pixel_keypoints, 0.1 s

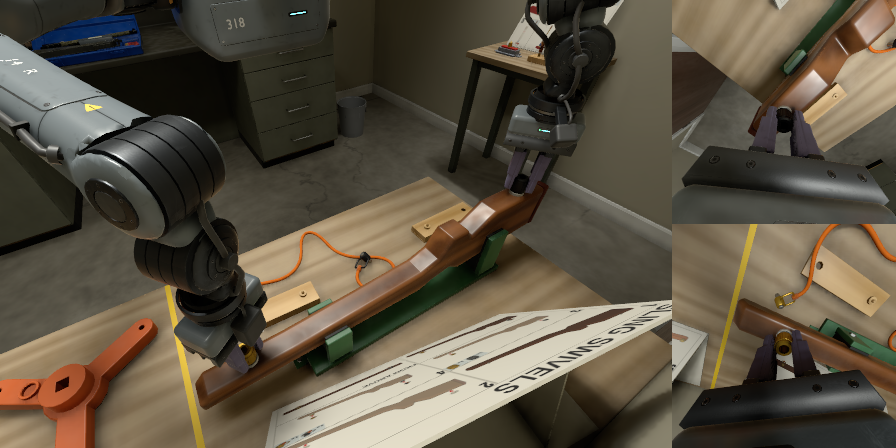R -126 175 435, 4 73 68, 42 -64 65, 24. L 326 -75 556, 5 73 68, -88 -29 37, 23. Camera 528, -5 -73 -68

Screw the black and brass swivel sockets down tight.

R384616499403695523416681477 L710337501676431497688438504
